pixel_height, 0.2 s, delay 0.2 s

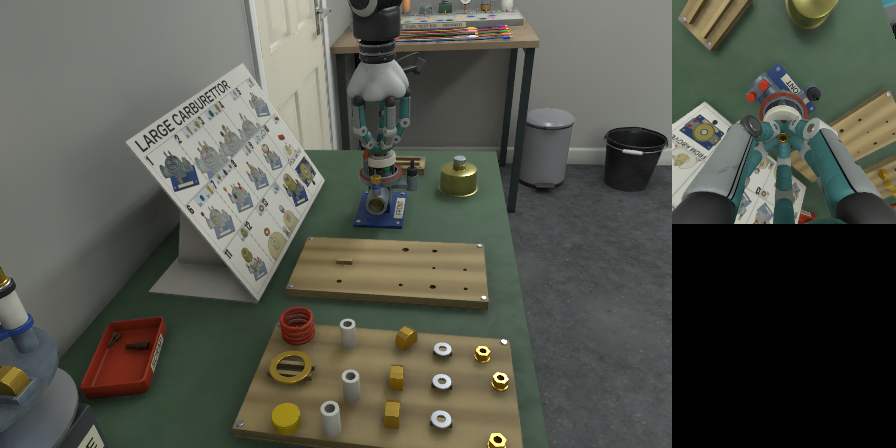R 54 354 861, 0 100 0, -28 0 -96, 9, tips 0 -13 146, 11 -3 146, 7 10 147, -7 10 147, -12 -4 146. Base. Camera 492, -4 51 86, 100 7 0

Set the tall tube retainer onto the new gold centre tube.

R379143139500597500491t499513492i483506489m489485489r510482487l519507487 B500500500
